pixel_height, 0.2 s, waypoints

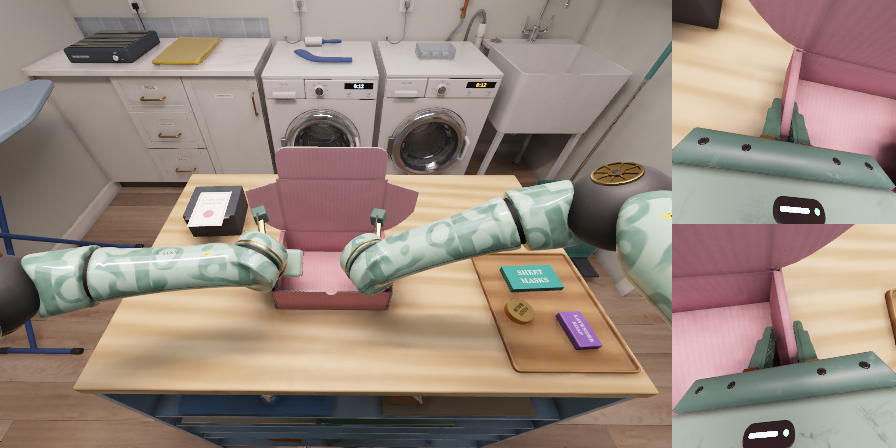R 106 526 371, 26 79 55, 95 -31 0, 27. L -118 518 369, -1 82 58, 100 3 -2, 9. Base. Head 0 47. Camera 555, 0 73 68, 100 0 0

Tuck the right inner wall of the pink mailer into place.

R385265019503501493474 L280262036500500503497 B500500500
